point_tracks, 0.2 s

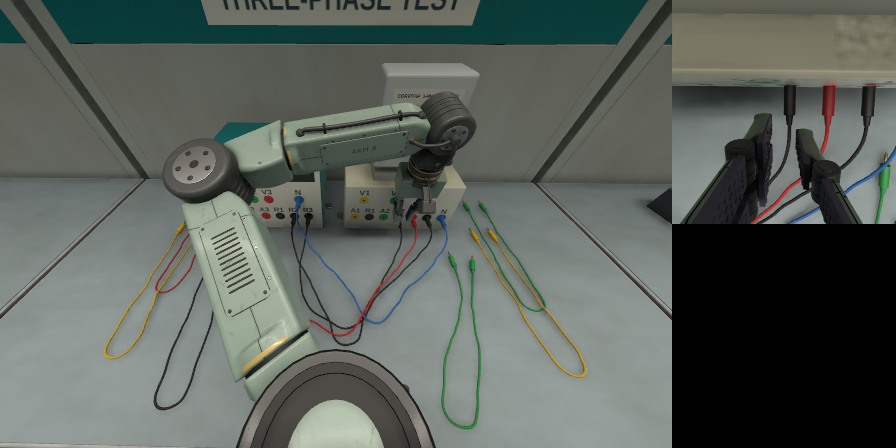R 167 -24 553, 0 53 85, 100 1 -1, 19. Base. Head 0 46. Camera 487, 0 -70 -72
0: (417.7, 179.7, 0.452)
1: (394.7, 213.4, 0.553)
2: (410.4, 213.5, 0.553)
base: (0.000, 0.000, 0.000)
head: (-0.001, 0.800)

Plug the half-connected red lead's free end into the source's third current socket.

0: (393.5, 176.4, 0.438)
1: (374.6, 211.7, 0.540)
2: (390.8, 211.9, 0.540)
